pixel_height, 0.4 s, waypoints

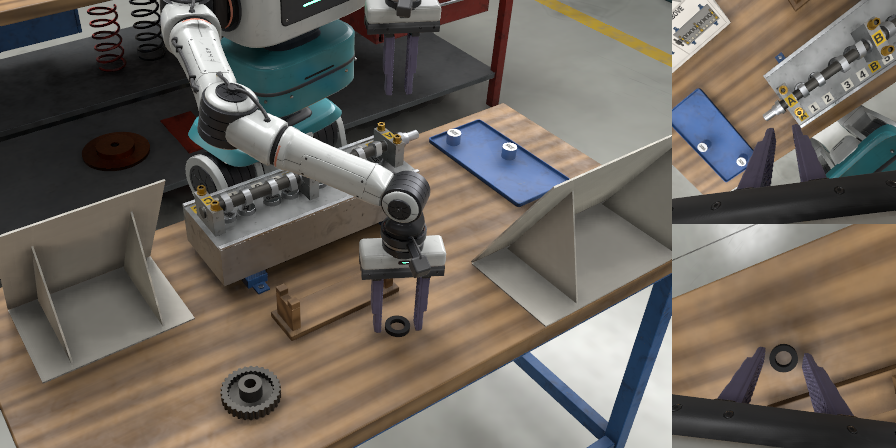R 103 979 968, 0 100 0, -100 0 -8, 56. L 118 760 1368, 0 100 0, -100 0 -10, 26. Base. Camera 995, 0 62 78, 100 0 0

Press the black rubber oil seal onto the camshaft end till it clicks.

R397322014500500500444 L397085235 B500500500
